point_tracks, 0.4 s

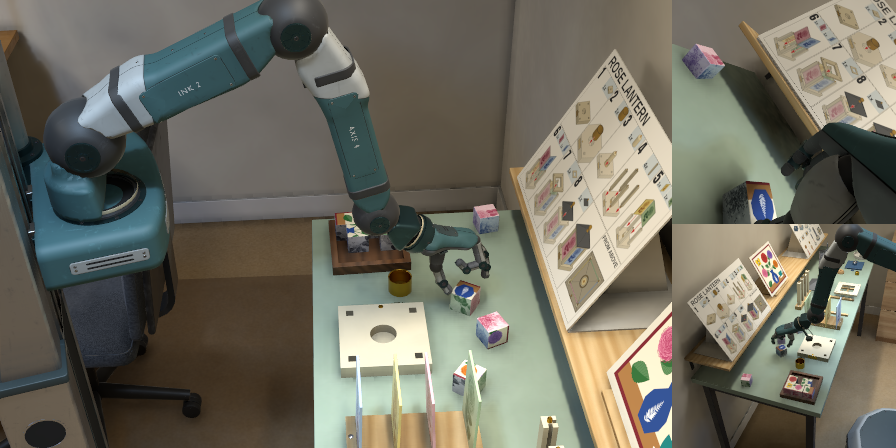R 226 97 1619, 30 81 51, 92 -39 8, 36, tips 15 12 124, 15 82 125, 7 43 74. Base. Camera 1129, -4 -80 -60
0: (448.6, 222.9, 1.557)
1: (450.5, 284.9, 1.616)
2: (479.5, 272.3, 1.621)
3: (0.015, 0.012, 0.124)
4: (0.015, 0.082, 0.125)
5: (0.007, 0.043, 0.074)
base: (0.000, 0.000, 0.000)

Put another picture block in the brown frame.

0: (465.9, 236.3, 1.525)
1: (450.3, 278.2, 1.623)
2: (482.5, 280.3, 1.612)
